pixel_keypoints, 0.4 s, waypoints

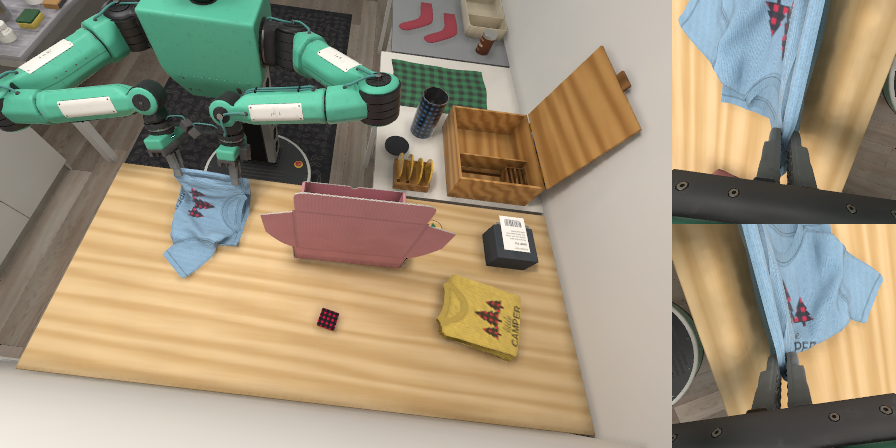R -455 -155 915, 6 77 63, -14 64 -76, 7. L -291 -129 916, -11 75 65, 8 -65 76, 7. Base. Camera 888, 7 -46 -89

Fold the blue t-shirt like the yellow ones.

R319339448340397457333407448 L391355448398411457394421448 B500500500
